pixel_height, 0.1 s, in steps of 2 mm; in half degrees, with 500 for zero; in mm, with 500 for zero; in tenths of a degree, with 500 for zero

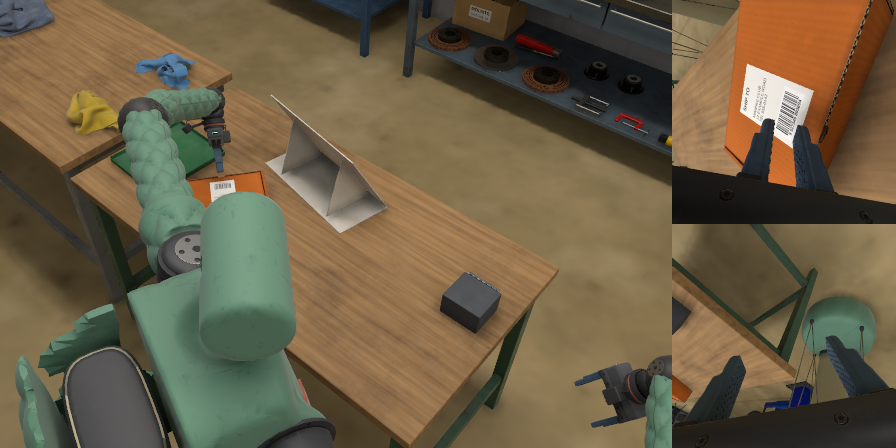R 565 1295 732, -45 86 23, 27 38 -89, 80. L -351 1345 1565, 13 74 -66, -15 67 73, 20. Base. Camera 2251, 1 71 70, 100 -1 0

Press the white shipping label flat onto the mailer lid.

R589402478500500500500 L219167453 B500500500
